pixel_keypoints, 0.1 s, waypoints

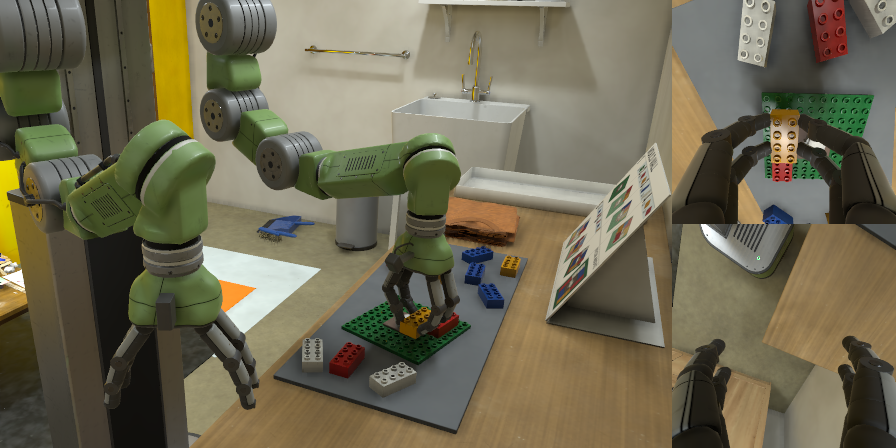R -170 183 668, -2 94 35, 100 1 2, 126, tips 18 -74 147, 18 74 147, -18 74 147, -18 -74 147. L 132 151 958, -2 94 35, -74 -25 63, 25, tips 19 21 146, 18 -20 146, -18 -20 146, -18 21 145. Base. Camera 1333, 2 -94 -35

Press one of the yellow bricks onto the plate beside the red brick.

R341599498283742498413742499 L586545502572642497588653507t500474488i500536480m500535481r500465482 B500500500
